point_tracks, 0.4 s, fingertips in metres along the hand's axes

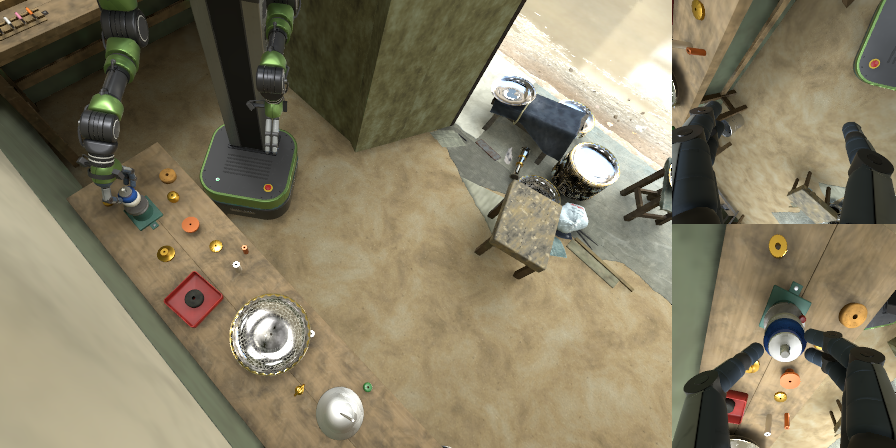R -644 -100 1143, -9 40 91, 27 -87 40, 44, tips 0 -31 145, 12 30 147, -12 30 146. L -210 -290 1276, -10 75 65, 0 -65 76, 126, tips 0 75 145, 12 -74 147, -12 -74 147. Base. Camera 1226, 9 -40 -91
0: (104.1, 169.2, 1.033)
1: (117.4, 198.9, 1.130)
2: (128.0, 181.2, 1.156)
3 thumb: (0.000, -0.031, 0.145)
4 index: (0.012, 0.030, 0.147)
5 middle: (-0.012, 0.030, 0.146)
10: (272.9, 103.4, 1.198)
11: (275.7, 127.5, 1.332)
12: (270.2, 148.2, 1.221)
13 thumb: (0.000, 0.075, 0.145)
14 index: (0.012, -0.074, 0.147)
15 middle: (-0.012, -0.074, 0.147)
base: (0.000, 0.000, 0.000)

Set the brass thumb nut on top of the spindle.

0: (93.8, 160.3, 0.997)
1: (108.4, 191.6, 1.094)
2: (119.6, 173.9, 1.120)
3 thumb: (0.000, -0.029, 0.145)
4 index: (0.012, 0.028, 0.146)
5 middle: (-0.012, 0.029, 0.146)
10: (272.9, 103.4, 1.199)
11: (275.7, 127.5, 1.332)
12: (270.2, 148.2, 1.221)
